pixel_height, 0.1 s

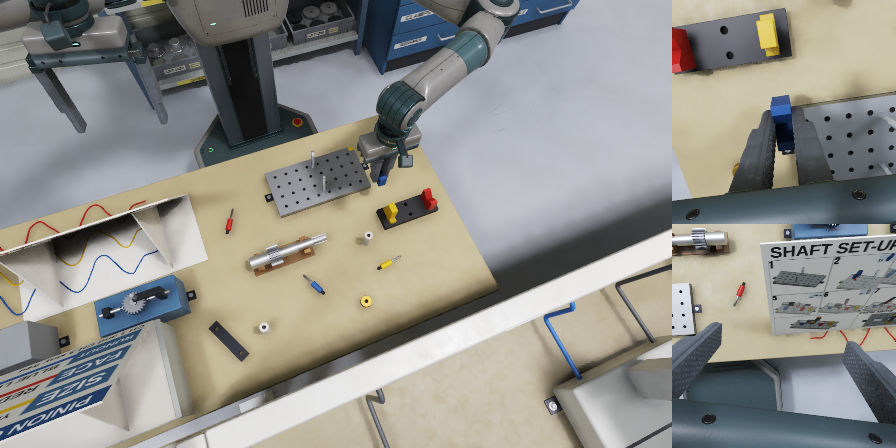R -347 590 431, 4 97 -24, -98 0 -18, 128. L 154 847 479, 1 100 -1, -93 0 -37, 17. Camera 942, 5 93 38, 100 -6 0

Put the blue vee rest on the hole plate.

R120118352 L354160093501499501483
